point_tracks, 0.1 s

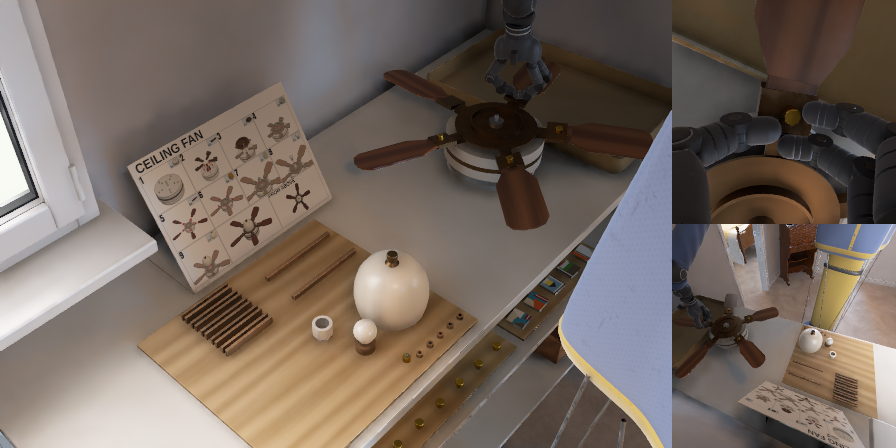R 452 -323 1959, 14 70 70, 92 17 -35, 7, tips 0 -14 156, 15 25 162, -15 5 156. Base. Camera 1996, -3 -75 -66
0: (516.7, 53.1, 1.876)
1: (510.2, 93.5, 1.964)
2: (520.8, 94.7, 1.955)
3: (0.000, -0.014, 0.156)
4: (0.015, 0.025, 0.162)
5: (-0.015, 0.005, 0.156)
base: (0.000, 0.000, 0.000)

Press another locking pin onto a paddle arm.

0: (516.8, 53.2, 1.876)
1: (507.3, 93.3, 1.967)
2: (523.9, 95.2, 1.952)
3: (0.000, -0.023, 0.159)
4: (0.015, 0.024, 0.160)
5: (-0.015, 0.019, 0.160)
